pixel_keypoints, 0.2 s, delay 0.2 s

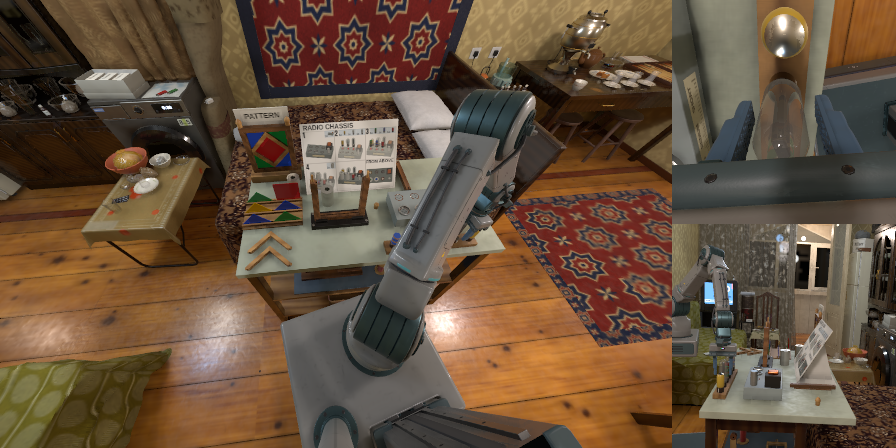R 459 25 824, 0 59 81, 23 79 -57, 51. Base. Camera 767, 0 -59 -81

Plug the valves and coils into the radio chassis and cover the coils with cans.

R639478500621503486625513514 B500500500
